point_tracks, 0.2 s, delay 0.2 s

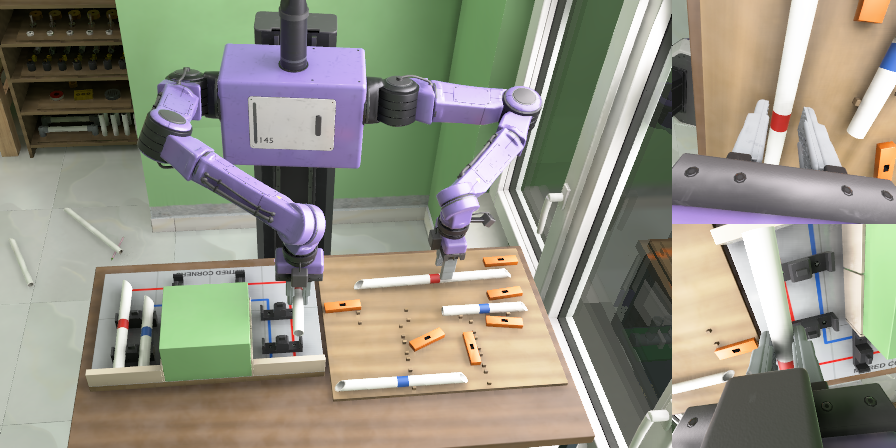R -80 151 1602, -6 72 69, -100 -1 -7, 21. L 252 102 1782, -4 72 69, 14 69 -71, 33. Base. Camera 1349, 4 -72 -69
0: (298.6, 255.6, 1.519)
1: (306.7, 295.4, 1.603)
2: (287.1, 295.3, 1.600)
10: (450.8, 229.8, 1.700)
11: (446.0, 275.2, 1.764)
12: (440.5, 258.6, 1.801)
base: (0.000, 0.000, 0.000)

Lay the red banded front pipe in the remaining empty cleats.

0: (291.5, 274.4, 1.554)
1: (296.0, 312.3, 1.638)
2: (286.5, 312.8, 1.636)
10: (450.7, 229.9, 1.699)
11: (446.0, 275.2, 1.763)
12: (440.5, 258.6, 1.801)
